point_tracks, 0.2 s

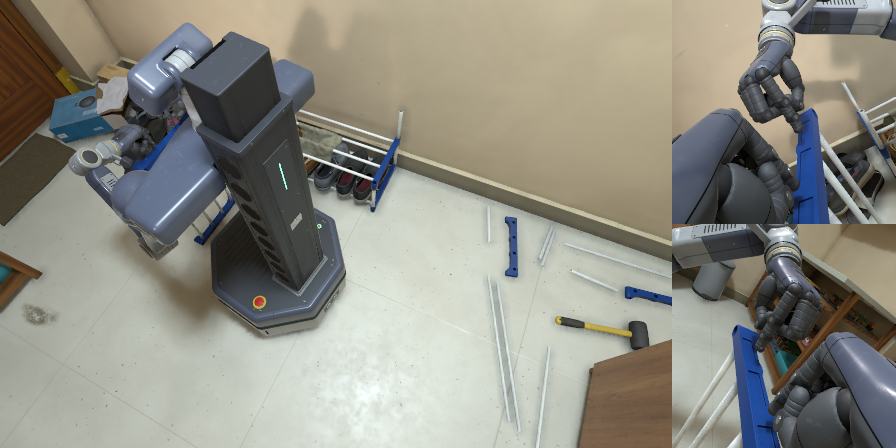R -563 -341 1338, -23 74 63, -72 31 -62, 0, tips 21 43 81, 18 43 123, 6 44 74, -10 40 67, -22 38 60. L -610 -266 1299, 27 8 96, -25 97 -1, 0, tips 21 -43 81, 18 -44 123, 7 -43 74, -10 -40 66, -23 -39 60. Base. Camera 1586, -5 -48 -88
0: (169.3, 89.9, 1.262)
1: (173.4, 123.0, 1.344)
2: (167.6, 123.8, 1.332)
3: (0.021, 0.043, 0.081)
4: (0.018, 0.043, 0.123)
5: (0.006, 0.044, 0.074)
6: (-0.010, 0.040, 0.067)
7: (-0.022, 0.038, 0.060)
10: (123.0, 132.1, 1.184)
11: (150.7, 145.9, 1.299)
12: (152.2, 140.1, 1.299)
13: (0.021, -0.043, 0.081)
14: (0.018, -0.044, 0.123)
15: (0.007, -0.043, 0.074)
16: (-0.010, -0.040, 0.066)
17: (-0.023, -0.039, 0.060)
base: (0.000, 0.000, 0.000)

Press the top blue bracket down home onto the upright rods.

0: (168.7, 91.0, 1.264)
1: (172.8, 124.0, 1.346)
2: (167.1, 124.8, 1.334)
3: (0.022, 0.044, 0.080)
10: (124.4, 131.8, 1.189)
11: (151.8, 145.5, 1.304)
12: (153.4, 139.8, 1.305)
13: (0.021, -0.044, 0.081)
14: (0.017, -0.045, 0.123)
16: (-0.010, -0.040, 0.067)
17: (-0.022, -0.039, 0.060)
